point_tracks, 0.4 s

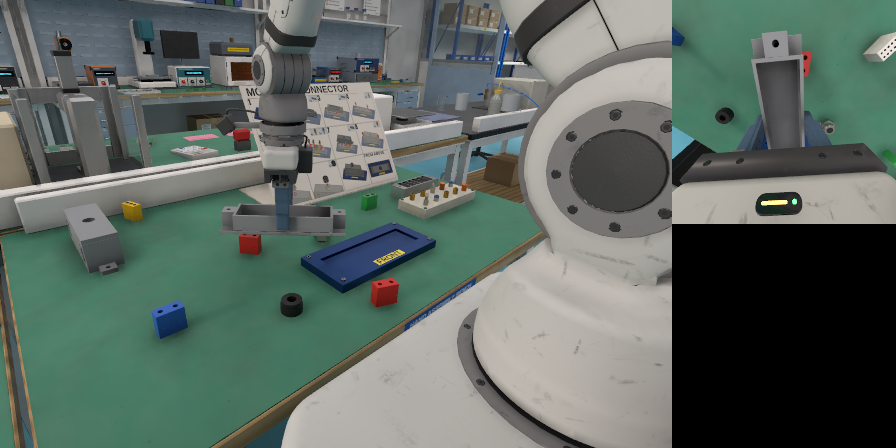R -86 -16 622, -4 91 42, -3 -42 91, 53. Base. Camera 346, 4 -91 -42
0: (282.4, 142.0, 0.572)
1: (281.6, 222.7, 0.589)
2: (285.8, 205.4, 0.655)
base: (0.000, 0.000, 0.000)

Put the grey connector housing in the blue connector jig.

0: (343.7, 141.0, 0.594)
1: (349.0, 217.0, 0.620)
2: (332.8, 203.8, 0.670)
